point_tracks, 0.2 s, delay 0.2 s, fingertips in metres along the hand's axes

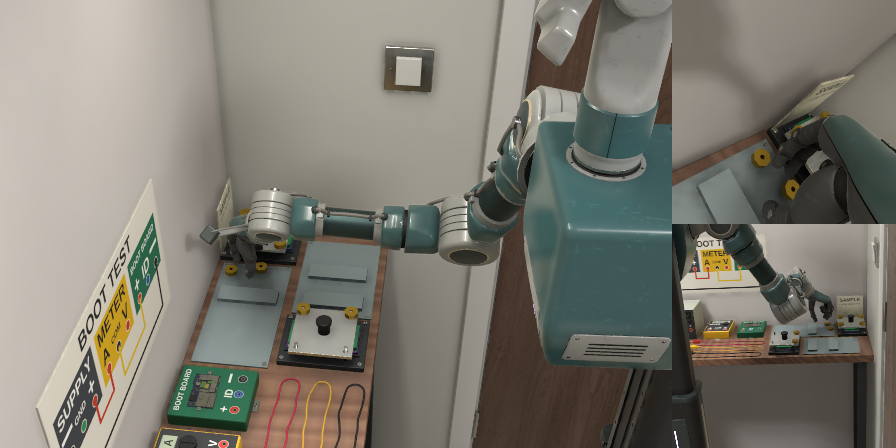R -168 73 1628, -4 76 65, -39 -61 69, 31, tips 15 24 125, 24 70 126, 6 70 126, -10 40 66, -21 39 59. Base. Camera 1108, 0 -79 -62
0: (242.5, 213.1, 1.550)
1: (248.7, 271.7, 1.611)
2: (239.8, 253.8, 1.646)
3 thumb: (0.015, 0.024, 0.125)
4 index: (0.024, 0.070, 0.126)
5 middle: (0.006, 0.070, 0.126)
6 ring: (-0.010, 0.040, 0.066)
7 little: (-0.021, 0.039, 0.059)
base: (0.000, 0.000, 0.000)

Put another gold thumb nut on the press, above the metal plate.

0: (229.6, 208.6, 1.577)
1: (236.5, 265.9, 1.639)
2: (224.9, 248.8, 1.672)
3 thumb: (0.015, 0.023, 0.124)
